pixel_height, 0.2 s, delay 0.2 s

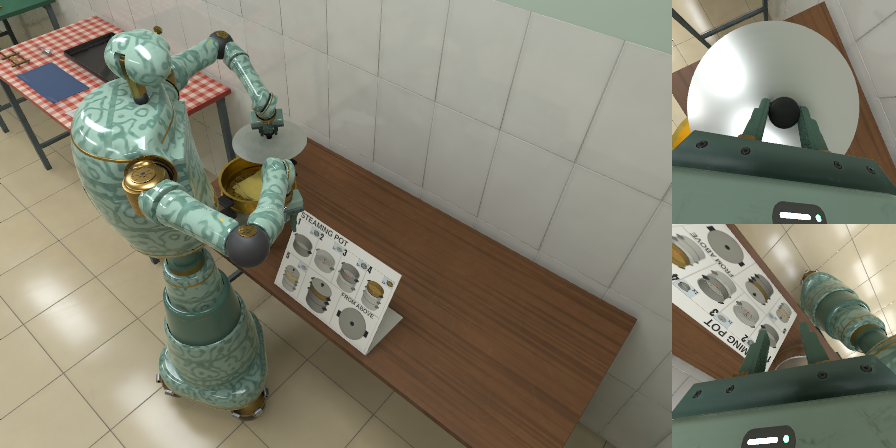R -158 1079 1018, 0 100 0, -93 0 -36, 42. L -254 1118 1539, -7 89 46, 99 -1 15, 39. Base. Camera 1462, -1 72 69, 100 1 0

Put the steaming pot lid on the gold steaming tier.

R284229383 L259147341500486500490 B500500500
